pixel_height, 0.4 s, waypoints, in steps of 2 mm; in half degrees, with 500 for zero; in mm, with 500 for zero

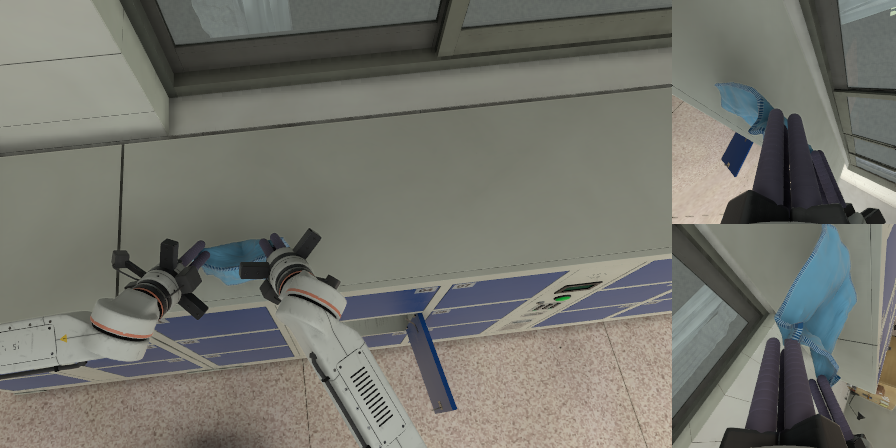R -124 900 324, -35 67 65, 32 74 -59, 9. L -255 900 309, 23 67 71, 20 -74 64, 9. Camera 2153, 0 93 37, 100 0 0

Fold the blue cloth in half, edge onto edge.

R270243627500500500492 L198250627500500500491
